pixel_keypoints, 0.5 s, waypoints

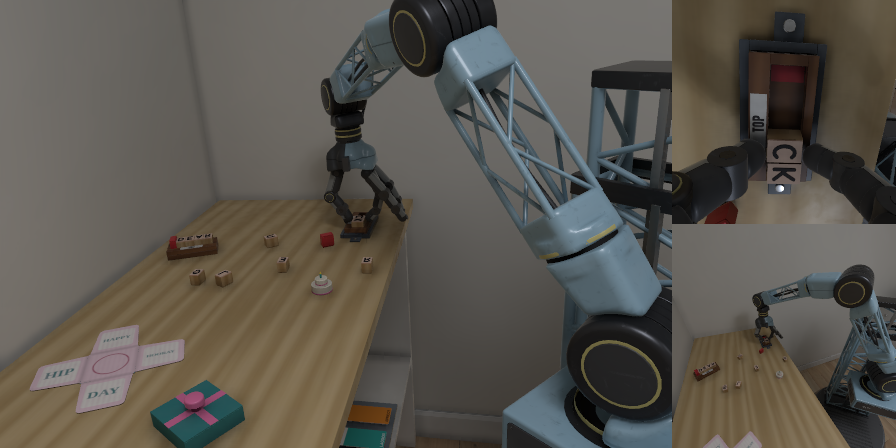R 53 -25 1322, 13 93 35, 97 -4 -26, 29, tips 0 -27 176, 30 94 176, 0 25 178, -30 107 171. Base. Camera 496, -9 -93 -35

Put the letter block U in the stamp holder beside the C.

R515405499508480500533478498t500494500i500528482m500505500r500517486 B500500500
